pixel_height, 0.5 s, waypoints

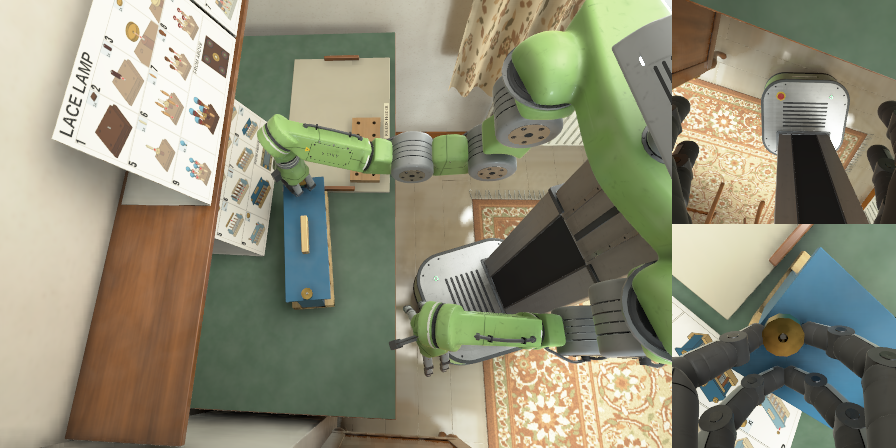R -192 1059 493, -1 100 0, 69 0 -73, 21, tips 18 -19 146, 18 18 146, -18 5 147, -18 -5 146. L 121 1034 84, -1 100 0, -27 0 96, 126, tips 18 74 147, 18 -74 147, -18 -74 147, -18 74 147. Base. Camera 1213, -8 94 33, 100 8 0

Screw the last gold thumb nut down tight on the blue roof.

R296178154499624500486t500515494i500479491m500476486r500524487 L424337178500500499500 B500500500
